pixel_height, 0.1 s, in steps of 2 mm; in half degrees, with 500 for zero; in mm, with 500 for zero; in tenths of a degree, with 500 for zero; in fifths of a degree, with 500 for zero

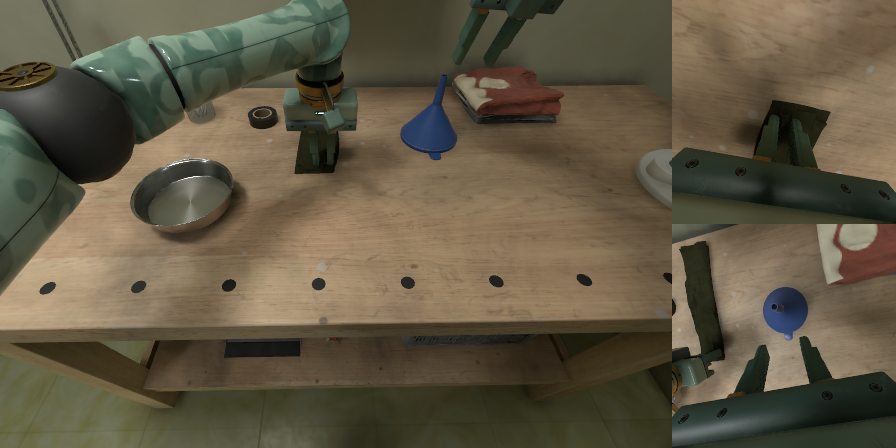R 208 174 475, -11 96 27, 99 9 9, 40. L -24 337 443, 0 100 7, -100 0 -1, 15. Base. Head 0 50. Camera 1235, 0 77 64, 100 0 0

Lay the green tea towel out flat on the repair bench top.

R475053531 L322156449500500500493 B500500500
